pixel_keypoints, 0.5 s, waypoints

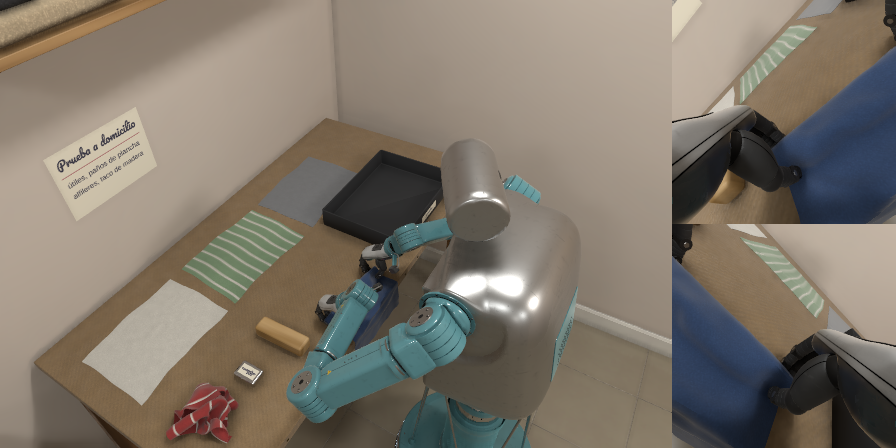R 119 156 1581, 5 73 68, -84 -34 43, 17, tips 16 33 123, 21 64 124, 4 67 125. L -5 282 1455, 6 73 68, 83 34 -44, 21, tips 15 -29 124, 20 -65 125, 4 -65 125. Base. Camera 2006, -6 -73 -68

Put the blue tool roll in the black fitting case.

R536533500540575501532570499t500501500i500499500m500499500 L495604500502647501493640499t500494499i500504499m500502499 B500500500
